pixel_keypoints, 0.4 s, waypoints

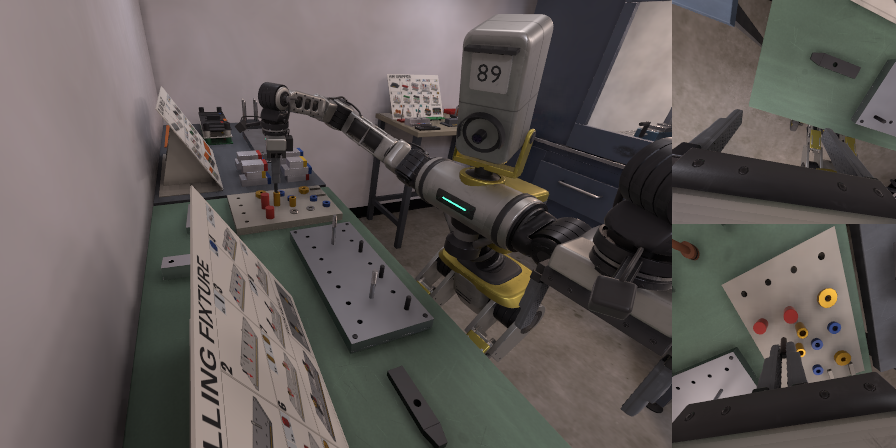R -164 -128 896, -7 86 50, -21 -50 84, 9. L 266 147 367, -6 87 50, -47 -47 75, 110. Base. Camera 449, 6 -86 -50

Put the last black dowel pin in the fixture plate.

R490382430489452438487448431 L788566500 B500500500
